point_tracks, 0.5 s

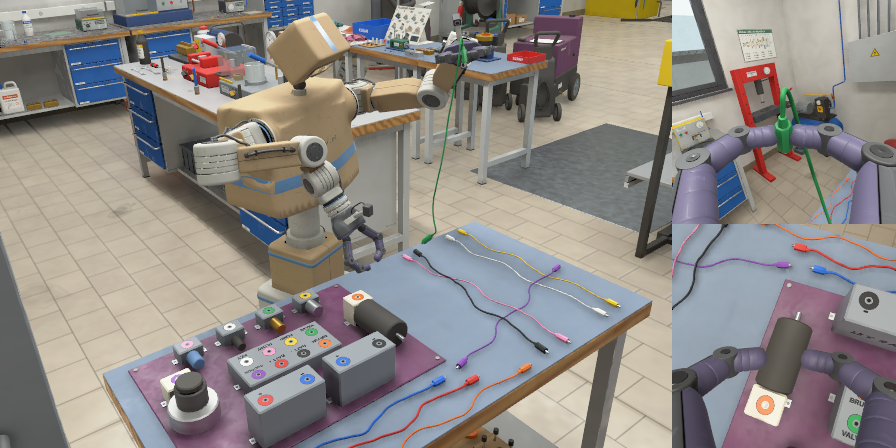R 88 96 1400, 53 84 11, -59 46 -66, 26, tips 0 -21 130, 0 21 131. L 278 -363 1317, -14 33 -93, -97 12 19, 6, tips 0 12 129, 0 -11 130. Base. Camera 906, -4 -90 -44
0: (345.9, 221.0, 1.387)
1: (378.9, 260.0, 1.415)
2: (367.9, 270.0, 1.385)
3: (0.000, -0.021, 0.130)
4: (0.000, 0.021, 0.131)
10: (460.7, 51.4, 1.429)
11: (457.5, 56.1, 1.319)
12: (469.8, 54.0, 1.315)
13: (0.000, 0.012, 0.129)
14: (0.000, -0.011, 0.130)
base: (0.000, 0.000, 0.000)

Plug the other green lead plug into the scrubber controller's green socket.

0: (354.1, 224.9, 1.404)
1: (390.6, 260.1, 1.430)
2: (374.4, 271.4, 1.431)
3: (0.000, -0.022, 0.130)
4: (0.000, 0.022, 0.130)
10: (461.8, 54.2, 1.437)
11: (463.4, 64.8, 1.330)
12: (472.5, 61.9, 1.326)
13: (0.000, -0.009, 0.112)
14: (0.000, 0.023, 0.098)
base: (0.000, 0.000, 0.001)
